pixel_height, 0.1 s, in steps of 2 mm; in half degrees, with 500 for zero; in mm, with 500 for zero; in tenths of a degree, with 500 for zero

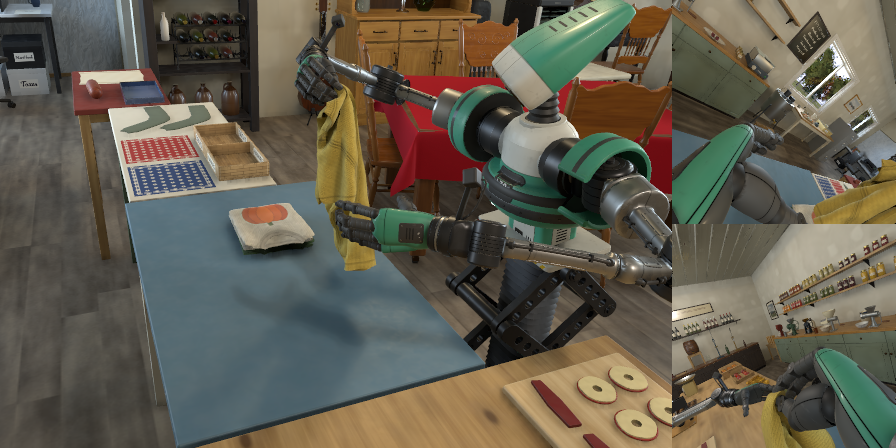R 17 300 1185, 60 39 -70, -60 -36 -71, 0, tips 14 47 121, 23 57 125, 4 55 124, -12 51 122, -28 54 109. L 83 434 928, -36 12 92, 93 0 37, 96, tips 15 12 123, 21 -106 124, 4 -106 125, -13 -107 122, -28 -104 102. Base. Camera 1596, 2 46 89, 100 -4 0

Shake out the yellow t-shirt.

R338091646500497500500t507531480i497478490m500492496r500500500l500500500 L369199585504499501500 B500500500
